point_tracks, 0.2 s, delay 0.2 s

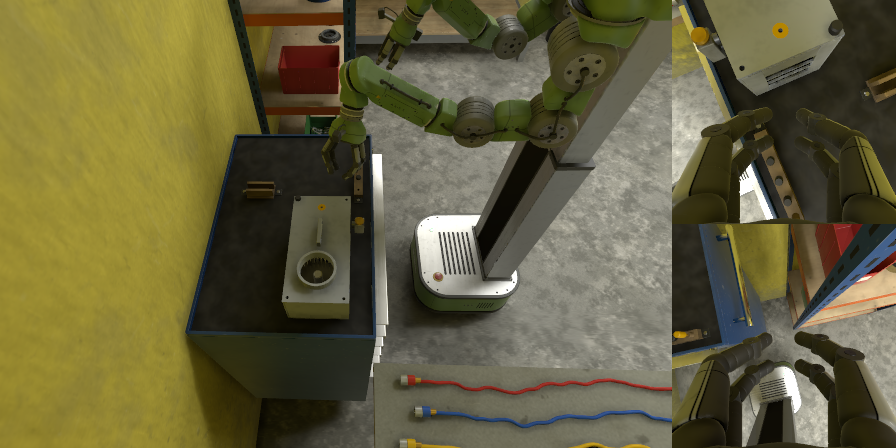R 156 -519 1232, -36 43 83, 23 -82 53, 24, tips 18 -20 147, 18 20 147, -18 20 146, -18 -20 147. L 14 -147 1072, -16 82 55, -89 -36 28, 26, tips 18 21 147, 18 -21 146, -18 -20 146, -18 21 147. Base. Camera 926, -3 -55 -83
0: (403.7, 26.2, 1.133)
1: (383.3, 62.7, 1.220)
2: (385.6, 54.4, 1.244)
3: (0.018, -0.020, 0.147)
4: (0.018, 0.020, 0.147)
5: (-0.018, 0.020, 0.146)
6: (-0.018, -0.020, 0.147)
10: (347.8, 127.6, 1.006)
11: (332.6, 166.6, 1.078)
12: (347.5, 172.0, 1.066)
13: (0.018, 0.021, 0.147)
14: (0.018, -0.021, 0.146)
15: (-0.018, -0.020, 0.146)
16: (-0.018, 0.021, 0.147)
base: (0.000, 0.000, 0.000)

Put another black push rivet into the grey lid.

0: (404.0, 26.1, 1.133)
1: (383.5, 62.5, 1.221)
2: (385.7, 54.3, 1.243)
5: (-0.018, 0.020, 0.147)
10: (362.0, 127.8, 1.057)
11: (348.2, 166.5, 1.126)
12: (363.5, 170.1, 1.116)
14: (0.018, -0.021, 0.147)
15: (-0.018, -0.020, 0.147)
